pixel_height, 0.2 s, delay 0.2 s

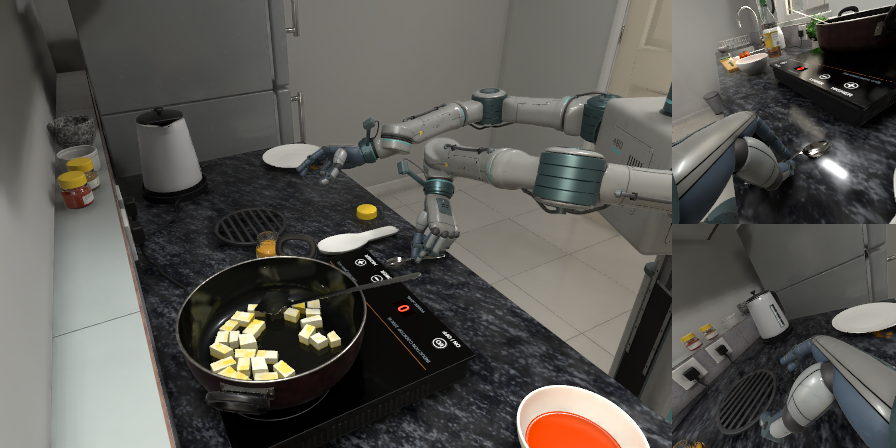R -71 485 1068, -70 46 -55, -62 0 79, 72, tips 15 4 122, 24 91 122, 6 91 123, -8 31 78, -18 32 71. L 157 577 847, -42 90 -12, -29 0 96, 0, tips 16 -41 122, 16 -59 121, 6 -35 81, -8 -29 71, -17 -31 63. Camera 592, -1 50 86, 100 3 0

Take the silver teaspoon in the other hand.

R311174107500500500499t500500500i500500500m500500499r500500500l500500501 L416251023500500500501t500495498i500503499m500501499r500500500l500500500
